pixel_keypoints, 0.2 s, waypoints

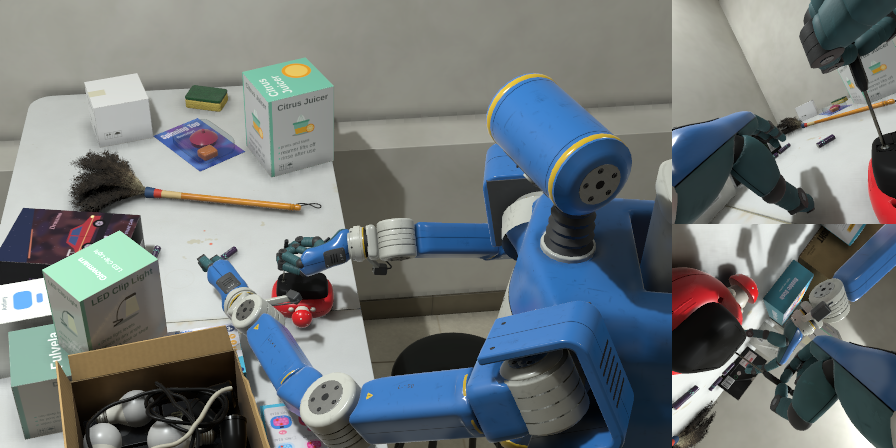R -102 46 1972, -77 -24 59, -62 49 -61, 0, tips 17 36 107, 19 54 108, 6 44 66. L -213 118 2018, -14 22 97, 60 80 -9, 85, tips 15 3 124, 21 -97 125, 4 -97 125. Base. Camera 1363, 0 -80 -60

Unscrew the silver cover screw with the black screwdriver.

R494562501450532502441542500t502515492i503486490m500501498 L392574500406624500373555500t500500500i500500500m500500500 B500500500
